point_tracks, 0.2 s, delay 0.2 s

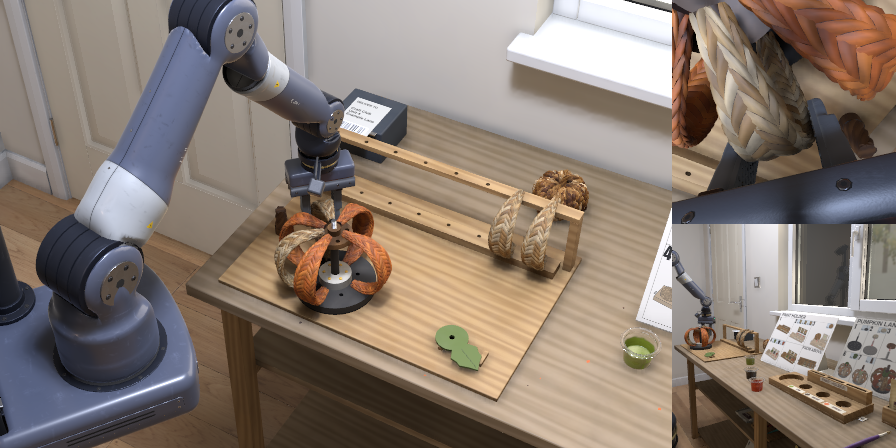R -25 -15 1912, 2 73 68, -97 18 -17, 40. Base. Camera 2115, -2 -73 -68
0: (318.4, 161.2, 1.830)
1: (337.2, 211.4, 1.917)
2: (303.8, 217.6, 1.907)
base: (0.000, 0.000, 0.000)

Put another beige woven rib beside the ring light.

0: (318.2, 164.5, 1.835)
1: (334.4, 214.9, 1.921)
2: (306.7, 220.2, 1.912)
base: (0.000, 0.000, 0.001)
